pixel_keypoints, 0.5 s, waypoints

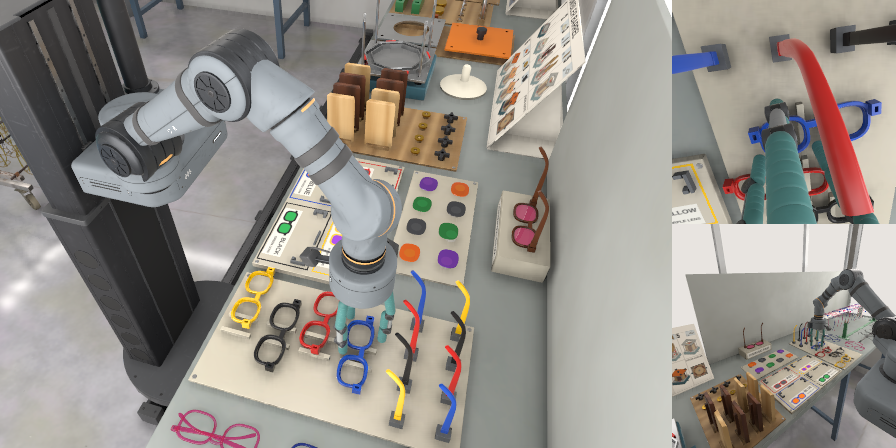R 40 188 859, 0 70 71, 31 68 -66, 67. Camera 768, 0 -70 -72

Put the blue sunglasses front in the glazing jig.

R524597500514634494528684506
